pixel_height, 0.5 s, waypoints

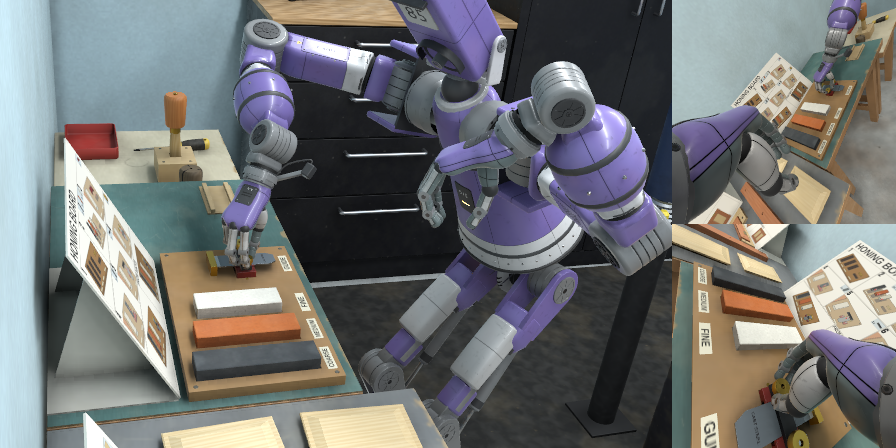R -97 777 1359, 0 100 1, -44 1 -90, 18, tips 15 30 124, 24 62 125, 6 63 125, -10 42 58. L 211 494 1024, 0 100 0, 95 0 -30, 30, tips 15 -24 124, 21 -69 126, 4 -69 125, -12 -70 122. Base. Camera 834, 4 45 89, 100 -9 0

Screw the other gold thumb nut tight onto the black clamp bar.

R245256058499596500485t501506499i498497499m500497499r500500500 L455215340500500500501t500500500i500500500m500500500r500500500 B500500500
